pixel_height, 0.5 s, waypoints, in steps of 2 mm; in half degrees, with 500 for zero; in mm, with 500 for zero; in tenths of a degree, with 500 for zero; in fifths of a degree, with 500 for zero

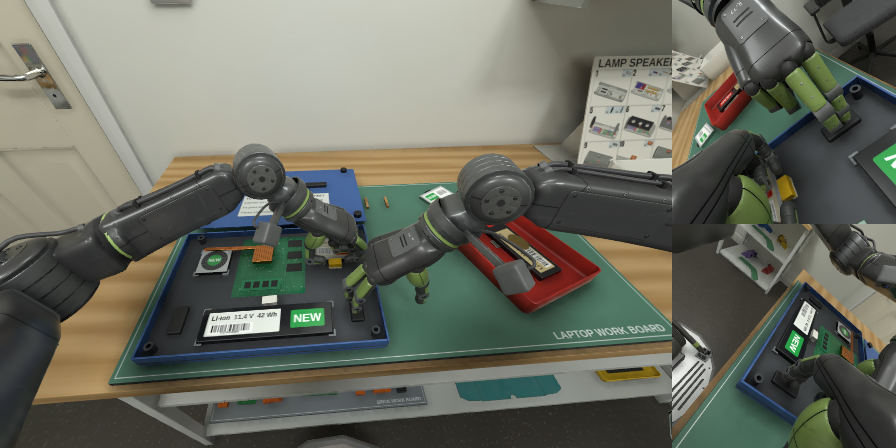R 82 381 232, 5 100 1, -100 5 -7, 87, tips 15 -5 124, 23 98 126, 7 97 124, -10 41 66, -22 39 59. L -2 400 321, 1 100 0, -100 1 -7, 19, tips 17 -24 106, 17 -71 106, 6 -44 73, -10 -40 65, -21 -39 58. Base. Head -7 43. Camera 1206, 0 68 73, 100 0 0

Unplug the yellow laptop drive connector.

R387301410500500500501t500500500i500500500m499501502r500500500l501500500 L334263401500500500496t501496501i500507501m500500502r500500501l500500501 B500500500
